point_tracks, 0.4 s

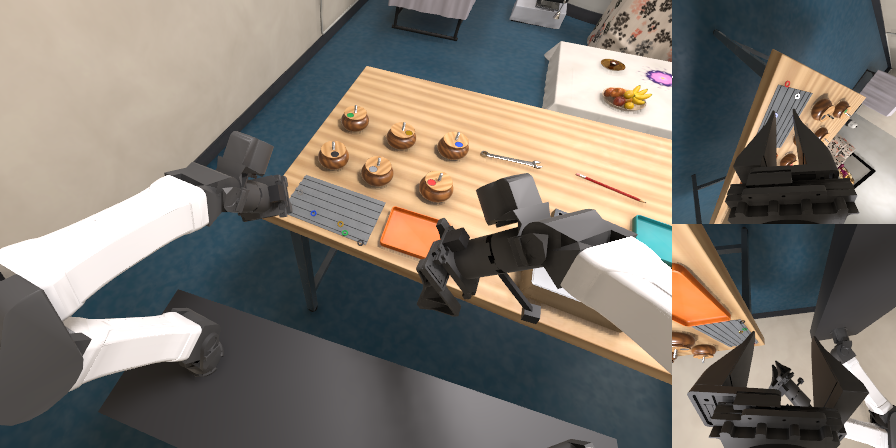R 168 114 544, -61 28 74, -49 59 -64, 75. L -170 -42 670, 18 -2 98, -17 -98 1, 23. Camera 1495, 0 -56 -83
0: (497.8, 277.1, 0.455)
1: (437.1, 269.0, 0.574)
2: (421.4, 308.2, 0.513)
10: (228.2, 200.7, 0.552)
11: (255.2, 193.9, 0.670)
12: (258.6, 213.2, 0.670)

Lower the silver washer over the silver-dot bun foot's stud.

10: (253.5, 178.2, 0.612)
11: (272.0, 180.0, 0.732)
12: (284.2, 192.0, 0.725)
